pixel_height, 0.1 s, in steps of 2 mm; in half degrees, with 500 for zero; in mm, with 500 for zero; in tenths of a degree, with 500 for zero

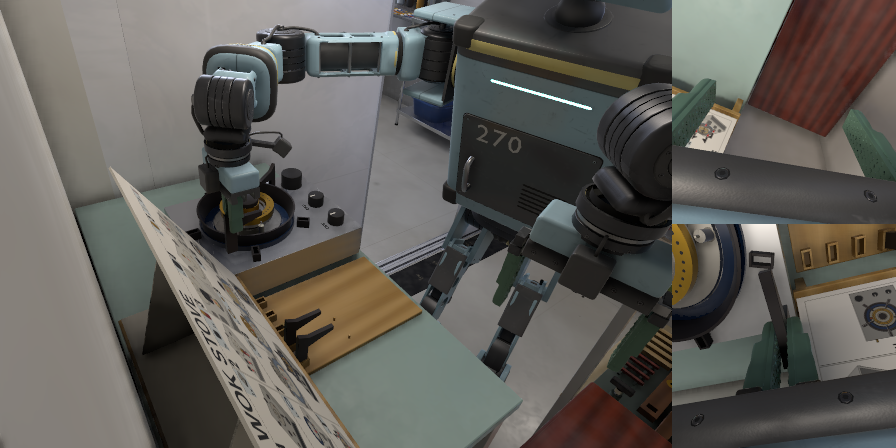R -141 433 577, -1 100 -1, 58 0 -82, 8. L 258 328 296, 0 100 0, 75 0 -66, 110. Base. Camera 1426, 4 59 81, 100 -8 0

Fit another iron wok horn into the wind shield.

R209202499501500499492 L556322549 B500500500
